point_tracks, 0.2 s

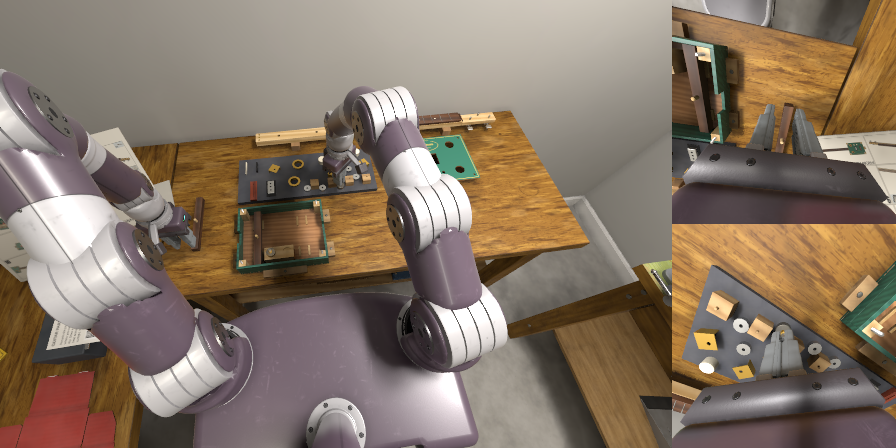R 10 -138 907, 0 48 88, -61 70 -38, 5. L -384 45 741, 1 48 88, -99 11 -6, 27. Base. Camera 781, 0 -48 -88
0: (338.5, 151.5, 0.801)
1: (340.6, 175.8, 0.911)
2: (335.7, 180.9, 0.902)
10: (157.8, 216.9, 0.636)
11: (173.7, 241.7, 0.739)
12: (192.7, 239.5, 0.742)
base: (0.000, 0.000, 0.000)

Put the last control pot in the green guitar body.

0: (338.4, 150.4, 0.797)
1: (340.0, 175.3, 0.906)
2: (336.1, 179.5, 0.899)
